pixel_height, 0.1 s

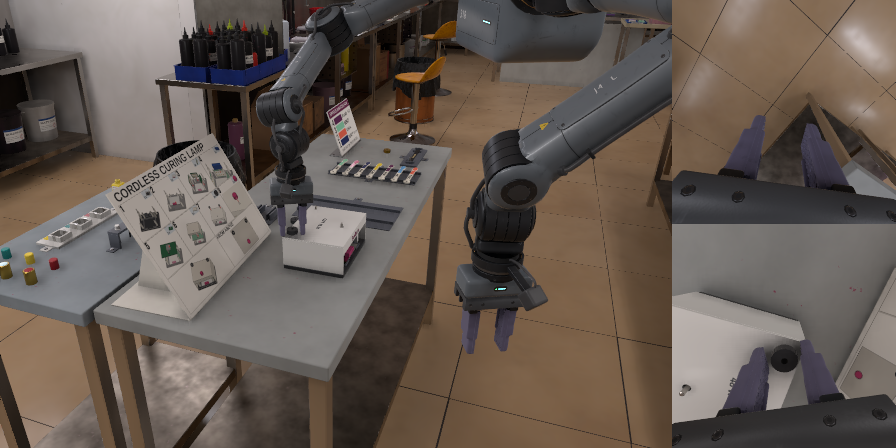R -101 591 1181, 0 100 0, -99 0 -15, 35. L 223 527 680, 0 100 0, -99 0 -12, 40. Base. Camera 693, 0 44 90, 100 0 0

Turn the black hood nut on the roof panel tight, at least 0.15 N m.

R291228102500445500482 L484340167500500500500 B500500500
